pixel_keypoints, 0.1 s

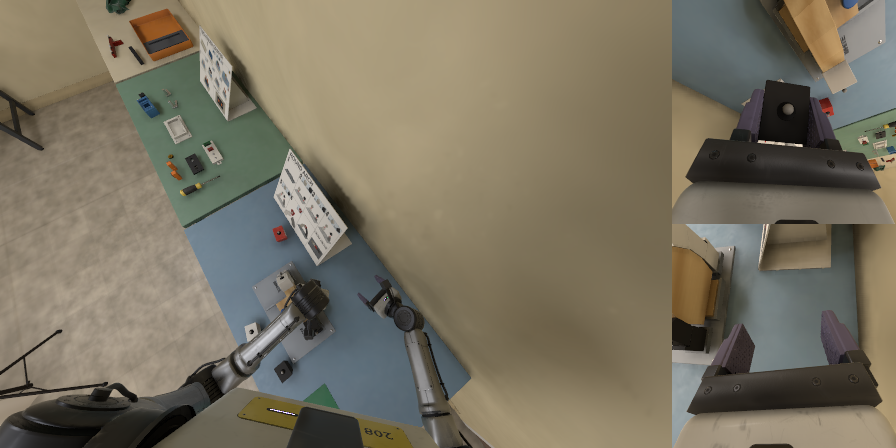R 125 235 815, -57 -33 75, 72 -64 26, 80. L -78 228 731, -8 22 97, -97 -24 -3, 45. Base. Head 10 68. Camera 1803, 0 -37 -93

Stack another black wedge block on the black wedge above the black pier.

R558625500 L477620486470614486487616487 B500500500
